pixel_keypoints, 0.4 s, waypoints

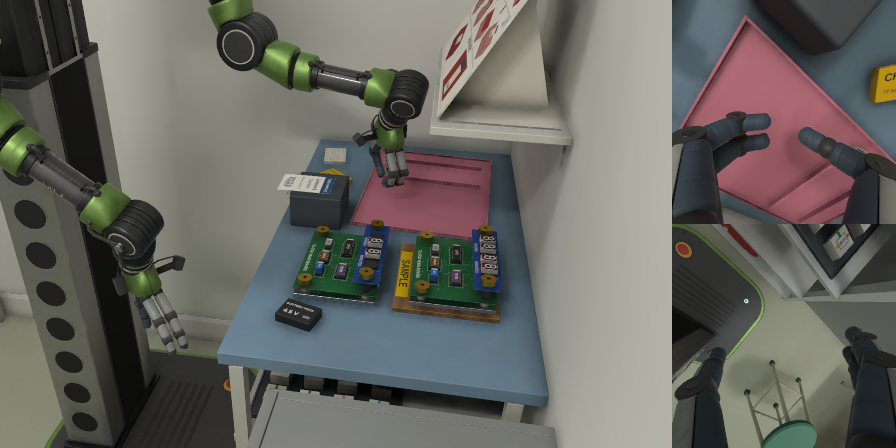R -327 201 1185, 22 91 34, 60 15 -79, 126, tips 0 -75 146, 12 74 147, -12 74 147. L 111 -95 1425, -2 86 50, -38 -47 80, 27, tips 0 23 129, 12 -21 131, -12 -21 131. Base. Camera 1503, 2 -86 -51

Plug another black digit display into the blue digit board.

R304574500i500500500m500500500 L556335608546399600560408608t500500500i500500500m500500500 B500500500
